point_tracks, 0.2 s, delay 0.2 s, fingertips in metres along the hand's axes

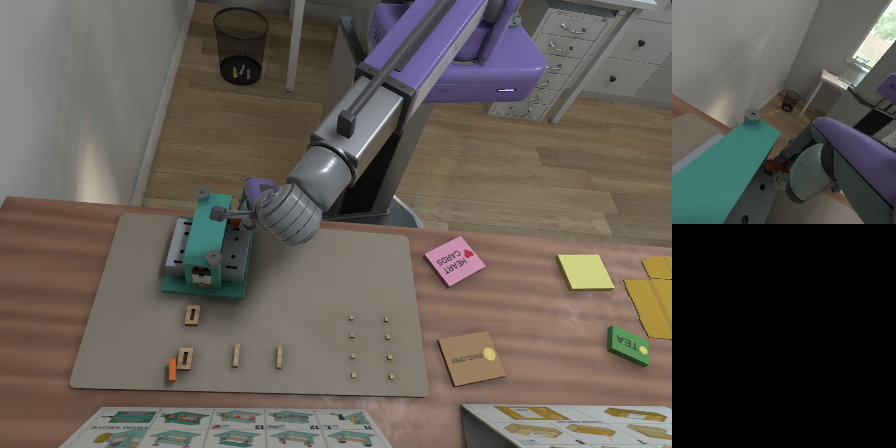R -165 -7 809, -42 51 75, -5 -84 54, 4, tips 13 38 122, 22 56 121, 7 57 123, -8 28 64, -17 31 57. Base. Camera 766, 18 -57 -81
0: (262.9, 180.3, 0.719)
1: (242.0, 224.7, 0.803)
2: (242.8, 213.5, 0.815)
3 thumb: (0.013, 0.038, 0.122)
4 index: (0.022, 0.056, 0.121)
5 middle: (0.007, 0.057, 0.123)
6 ring: (-0.008, 0.028, 0.064)
7 little: (-0.017, 0.031, 0.057)
base: (0.000, 0.000, 0.000)

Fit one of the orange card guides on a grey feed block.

0: (260.5, 178.7, 0.721)
1: (240.9, 223.6, 0.805)
2: (242.7, 214.6, 0.816)
3 thumb: (0.015, 0.060, 0.112)
4 index: (0.021, 0.048, 0.119)
5 middle: (0.005, 0.043, 0.116)
6 ring: (-0.009, 0.028, 0.062)
7 little: (-0.016, 0.031, 0.058)
